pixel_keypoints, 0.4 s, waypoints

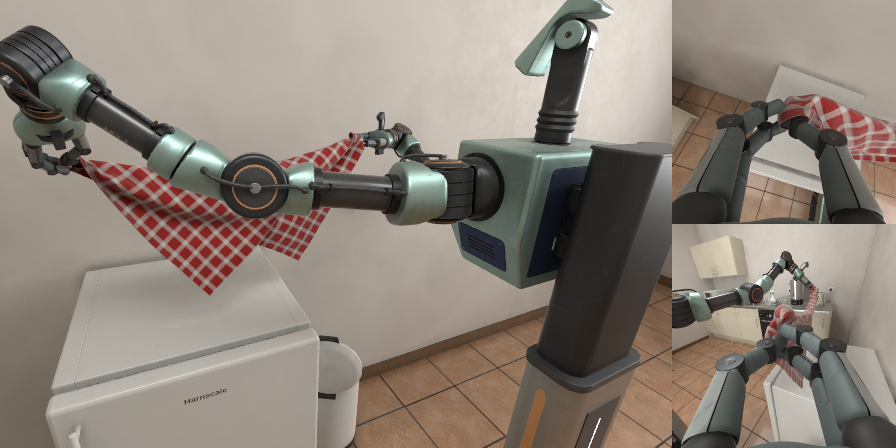R 67 -236 1053, -62 25 -74, -78 -24 57, 0, tips 0 -5 144, 12 4 147, -12 -7 143. L -493 -109 654, -43 42 80, 75 -32 58, 0, tips 0 3 146, 12 -8 147, -12 -2 145. Camera 1419, 4 -93 -35

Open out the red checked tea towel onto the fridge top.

R544373500527378498519376502t500529480i500472484m500483488 L215345500234407500221410500t500467476i500528483m500522487
